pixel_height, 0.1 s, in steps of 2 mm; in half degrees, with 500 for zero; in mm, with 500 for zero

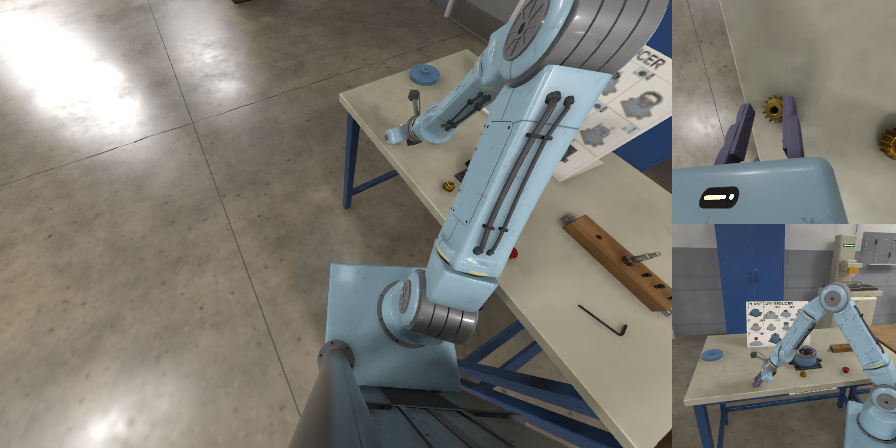R 208 539 593, -28 74 61, 91 0 41, 34. Camera 1428, 0 90 43, 100 0 0

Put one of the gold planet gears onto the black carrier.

R398132445500500500466
